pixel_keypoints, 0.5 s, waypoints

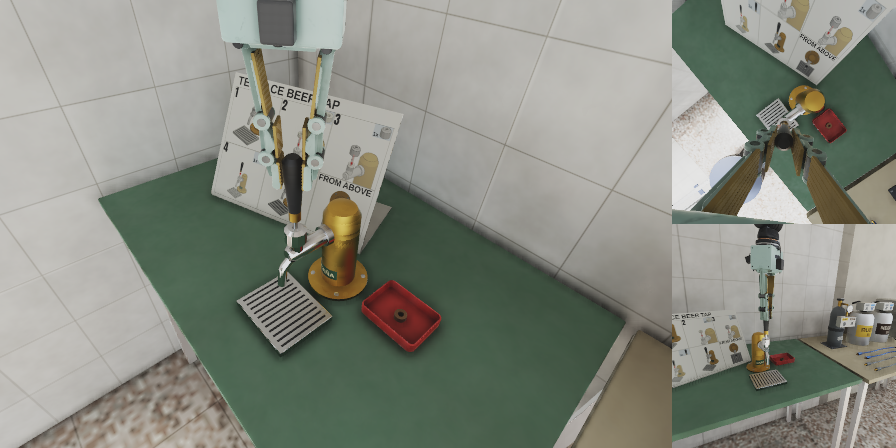R -58 -74 487, -4 76 65, 100 7 -2, 27. Camera 558, 4 -76 -65

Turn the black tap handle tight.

R452283503435416499476417506
